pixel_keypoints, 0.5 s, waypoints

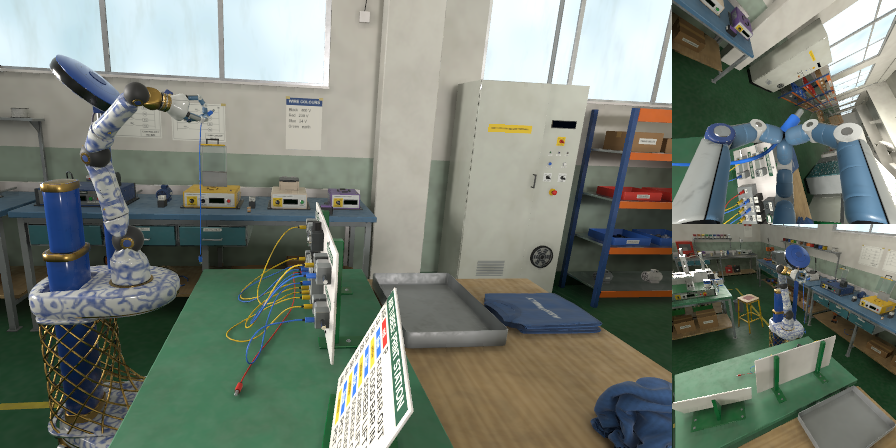R -471 -395 1487, 65 7 76, 74 -32 -60, 5, tips 0 -10 133, 9 5 131, -8 6 133. Base. Camera 647, 4 -97 -24

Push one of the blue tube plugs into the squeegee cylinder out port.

R340323499370338497372336502t500502498i499499500m503497498 B513400499
